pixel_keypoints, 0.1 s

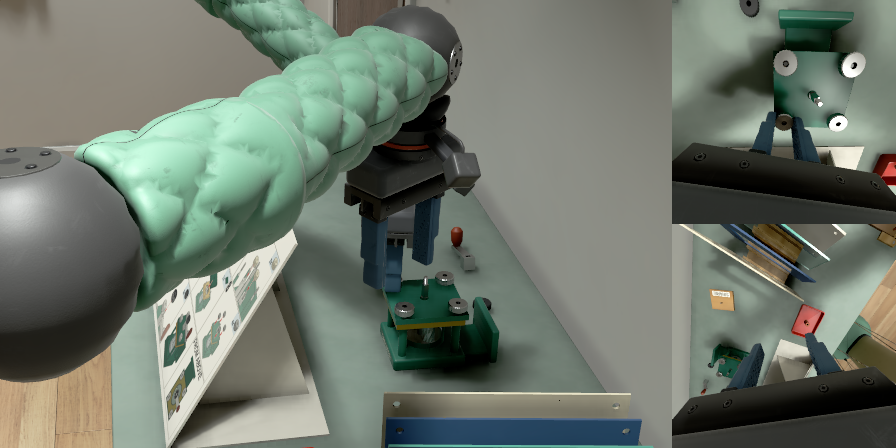R 61 36 1079, -3 88 47, -72 31 -63, 58. L 75 69 1484, -2 89 46, -5 46 -89, 23. Camera 845, 2 -89 -46

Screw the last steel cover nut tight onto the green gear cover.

R568385500 L560455500555592497556561503
